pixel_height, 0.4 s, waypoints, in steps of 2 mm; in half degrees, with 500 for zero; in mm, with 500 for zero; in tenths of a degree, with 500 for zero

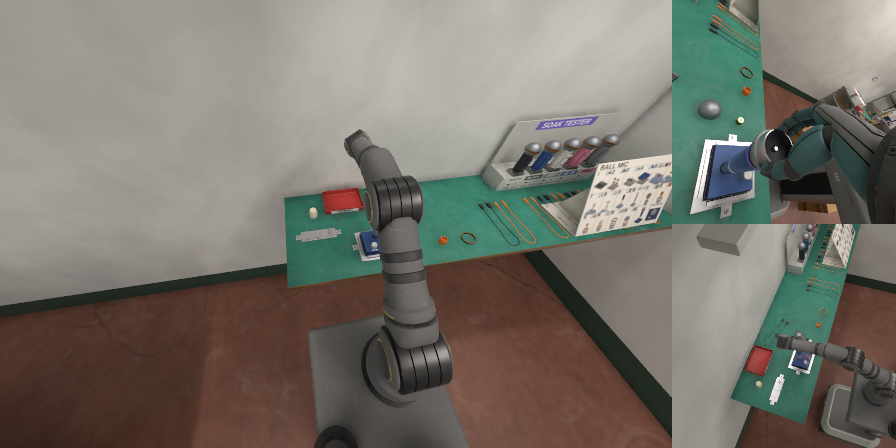R 161 539 536, 0 100 0, 88 0 -47, 46, tips 13 9 104, 20 67 105, 5 68 105. Base. Camera 1557, 0 78 63, 100 0 0

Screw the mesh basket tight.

R383200509500495500497t500500500i500500500m500500500 B500500500
